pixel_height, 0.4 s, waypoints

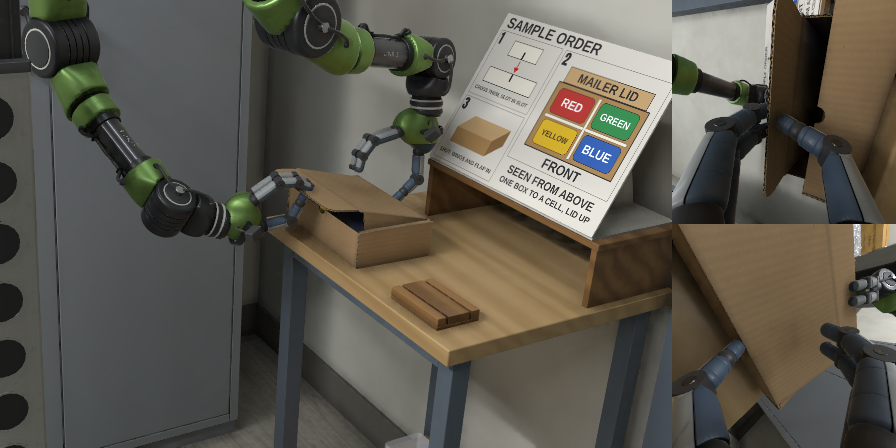R 116 609 1712, -57 75 -34, -74 -65 -18, 84, tips 0 -53 145, 12 48 147, -12 48 147. L -11 612 1631, 89 -35 28, 31 93 18, 0, tips 0 0 141, 12 -14 146, -12 -12 146. Base. Camera 706, 3 38 93, 100 -7 0

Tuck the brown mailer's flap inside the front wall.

R375179097496501506483t500518500i500500500m500500500 L311180115509500485500t500484491i500527486m500523489 B500500500
